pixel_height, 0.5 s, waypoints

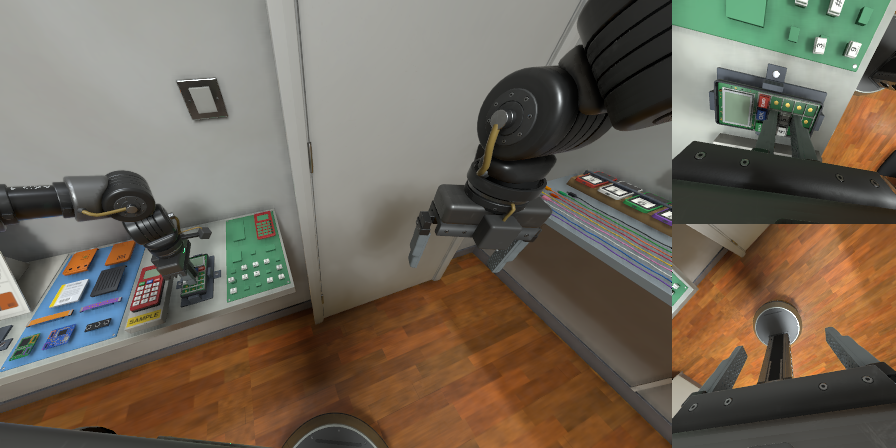R 180 274 208, 0 100 0, 100 0 -7, 110. L -410 548 359, 0 100 0, 34 0 -94, 19. Camera 594, 0 69 72, 100 0 0

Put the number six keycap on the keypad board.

R454259320 L259263045500500500501
